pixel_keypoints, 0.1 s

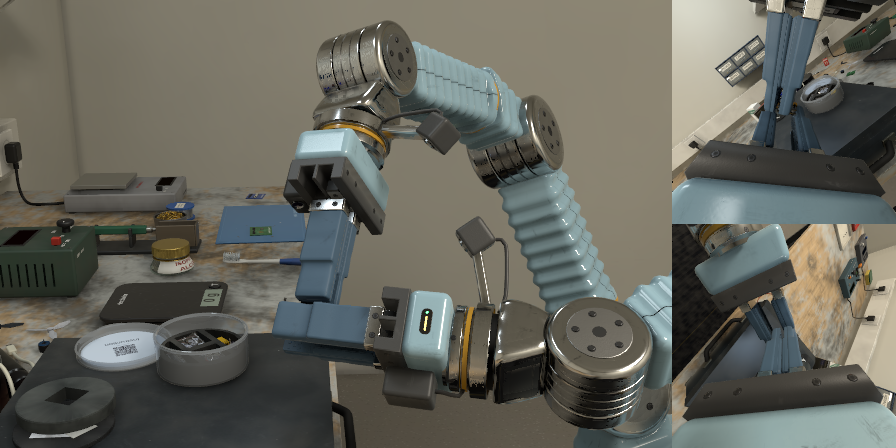R -13 52 608, -19 88 -44, -38 -48 -79, 4. L -31 83 605, -96 -7 26, 20 47 86, 24. Camera 1181, -1 -96 -29

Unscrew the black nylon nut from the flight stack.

R506400496497605494458578495 L612681500465666492455644508
